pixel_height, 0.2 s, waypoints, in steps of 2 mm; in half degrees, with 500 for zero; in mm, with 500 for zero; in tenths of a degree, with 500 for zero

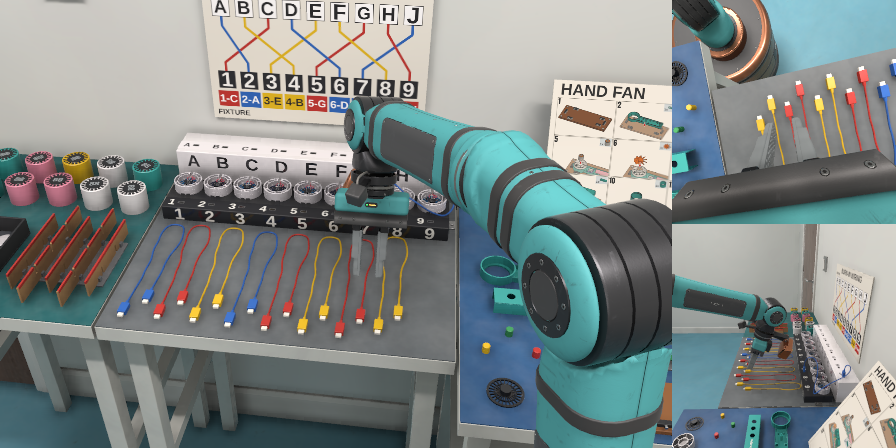R 50 724 867, -5 93 -38, -99 0 12, 24. Base. Camera 1607, 0 59 81, 100 0 0

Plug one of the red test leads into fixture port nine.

R360288427489501501500 B500500500
